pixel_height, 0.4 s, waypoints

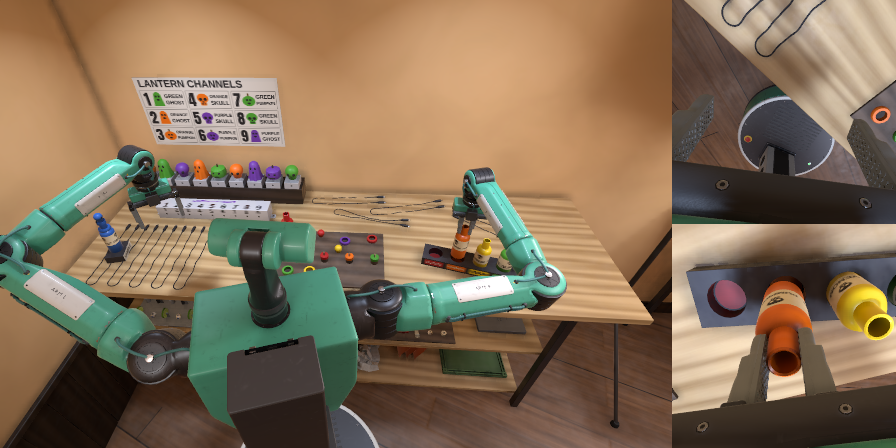R 428 840 933, -1 100 -1, 98 0 -22, 24. L -563 707 868, 0 100 0, 87 0 50, 110. Base. Camera 1010, -2 65 76, 100 2 0

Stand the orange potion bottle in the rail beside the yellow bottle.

R464231164500500500476 L161217303500500500500 B500500500
